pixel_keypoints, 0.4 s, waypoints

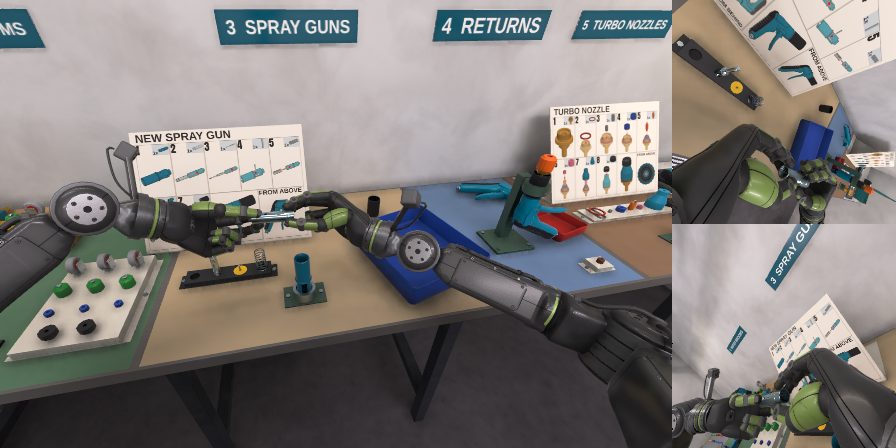R -77 -15 511, -98 12 -15, -20 -70 68, 16, tips 15 31 124, 23 61 126, 6 62 126, -10 40 66, -22 39 60. L -140 -11 505, 98 -10 16, 11 -40 -91, 11, tips 15 -32 124, 24 -57 125, 7 -60 125, -10 -43 56, -22 -42 51. Base. Head -11 35. Camera 1282, 0 -81 -58

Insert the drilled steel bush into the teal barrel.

R521474500455491511454479490t500511497i500494499m500493498r500500498l501500498 L345499500418486510420493490t502482494i498509497m499510495r500500500l500500500 B500500500
